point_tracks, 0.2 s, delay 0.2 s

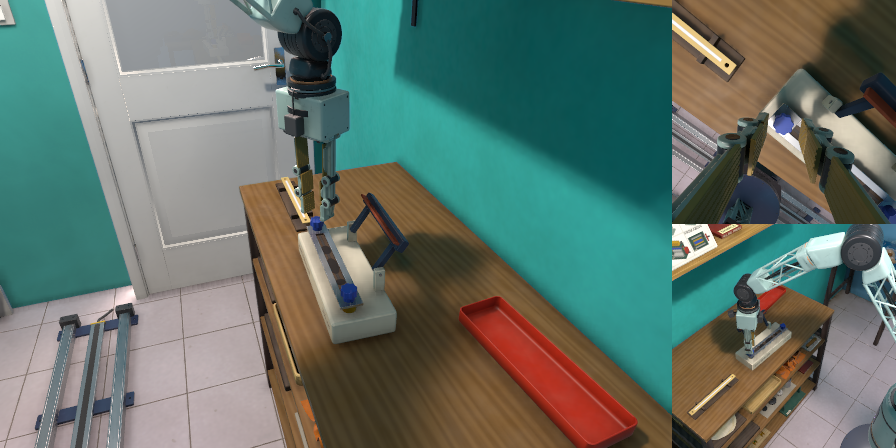R -40 -41 995, 2 86 52, 75 33 -57, 43. Camera 613, -2 -85 -52
0: (313.7, 150.1, 0.933)
1: (305.3, 199.0, 1.012)
2: (327.1, 208.2, 0.977)

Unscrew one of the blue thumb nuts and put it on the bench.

0: (313.5, 162.1, 0.945)
1: (305.3, 209.5, 1.025)
2: (326.8, 218.9, 0.989)
